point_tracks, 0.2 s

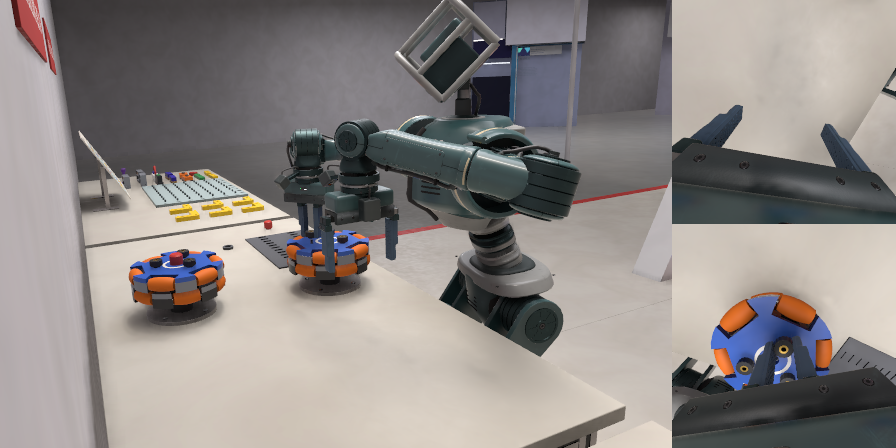R -58 18 1295, 4 97 25, -89 -8 45, 24. L 44 60 966, 4 96 26, 90 -15 42, 110. Base. Camera 480, -4 -97 -26
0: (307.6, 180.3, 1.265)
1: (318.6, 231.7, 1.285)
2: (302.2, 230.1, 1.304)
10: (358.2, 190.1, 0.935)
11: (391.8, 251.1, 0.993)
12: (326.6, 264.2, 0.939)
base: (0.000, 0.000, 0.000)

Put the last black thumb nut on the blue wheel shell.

0: (307.8, 182.4, 1.266)
1: (314.3, 233.2, 1.291)
2: (306.7, 232.5, 1.300)
10: (358.1, 190.3, 0.934)
11: (391.8, 251.2, 0.993)
12: (326.5, 264.4, 0.938)
